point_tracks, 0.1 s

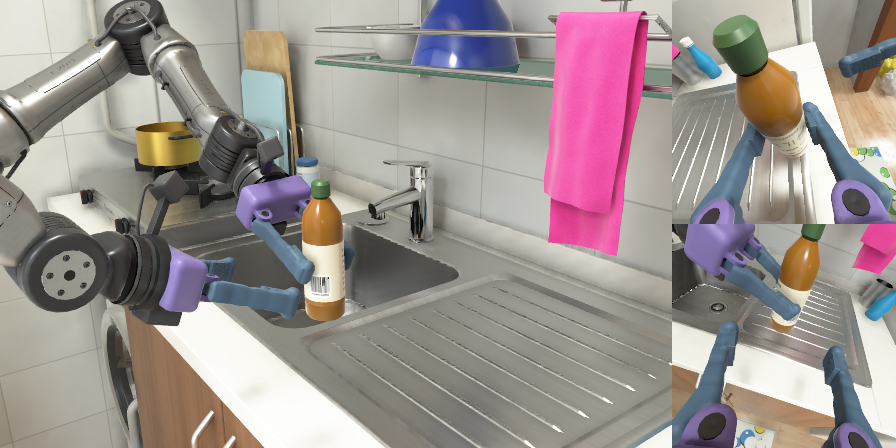R -86 65 685, 70 17 70, 66 22 -71, 100. L -16 42 747, 57 66 -49, -77 22 -60, 42. Camera 435, -3 -95 -31
0: (150.1, 271.9, 0.601)
1: (221.5, 269.4, 0.728)
2: (287.6, 302.6, 0.642)
10: (266.5, 192.9, 0.806)
11: (299.3, 266.7, 0.728)
12: (342.1, 252.8, 0.766)

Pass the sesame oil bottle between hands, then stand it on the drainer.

0: (154.4, 271.6, 0.605)
1: (228.6, 271.1, 0.726)
2: (286.0, 299.6, 0.651)
10: (266.2, 192.5, 0.806)
11: (300.6, 265.7, 0.729)
12: (340.4, 252.7, 0.764)
